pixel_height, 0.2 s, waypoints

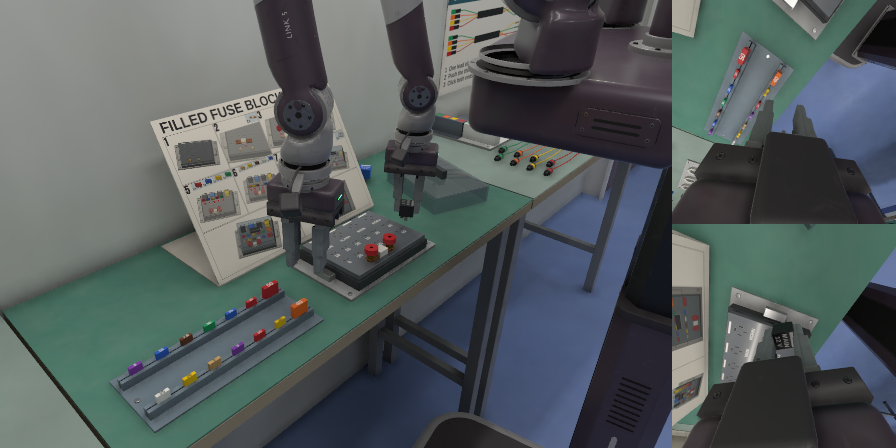R 143 476 923, 0 100 0, 98 0 -20, 27. L -39 418 639, -1 100 0, 94 1 -33, 30. Base. Camera 554, 0 49 87, 100 -1 0

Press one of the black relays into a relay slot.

R395205081500459500473 L305257135 B500500500
